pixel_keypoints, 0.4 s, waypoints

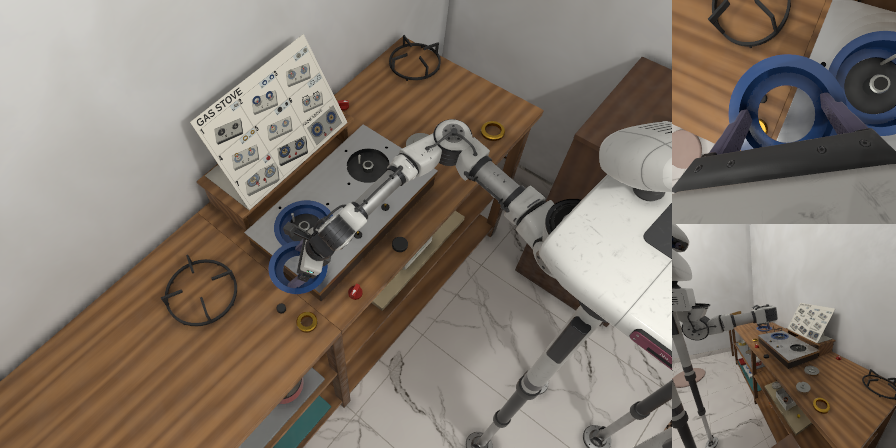R -101 109 1493, -46 40 80, 15 -85 51, 97. Base. Camera 2263, -6 -53 -85

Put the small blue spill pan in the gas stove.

R500483527473536529488478528 B500500500
